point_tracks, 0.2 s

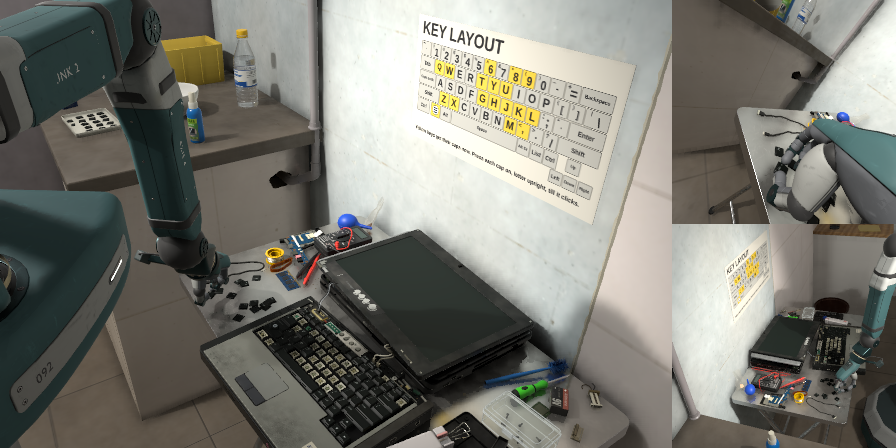R -248 144 1084, -14 82 56, 35 -49 80, 5, tips 18 31 107, 18 60 109, 6 44 69. Base. Camera 695, 0 -86 -51
0: (210.4, 247.6, 1.017)
1: (206.3, 299.5, 1.074)
2: (213.2, 291.9, 1.094)
3: (0.018, 0.031, 0.107)
4: (0.018, 0.060, 0.109)
5: (0.006, 0.044, 0.069)
base: (0.000, 0.000, 0.000)

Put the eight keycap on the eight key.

0: (210.2, 245.3, 1.015)
1: (206.4, 297.1, 1.072)
2: (212.6, 290.3, 1.091)
3: (0.018, 0.032, 0.106)
4: (0.018, 0.057, 0.108)
